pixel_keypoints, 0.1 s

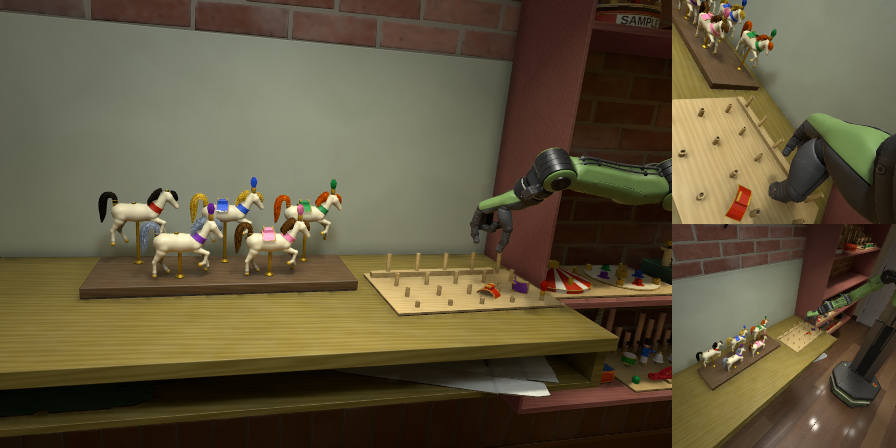R 348 43 1090, -6 93 36, -64 -31 70, 27, tips 15 18 125, 15 77 125, 6 43 74, -10 40 66. Base. Camera 412, 7 -97 -25

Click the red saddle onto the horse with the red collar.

R664475497661555496644545490t500500500i500499500m500500500r500500500 B500500500
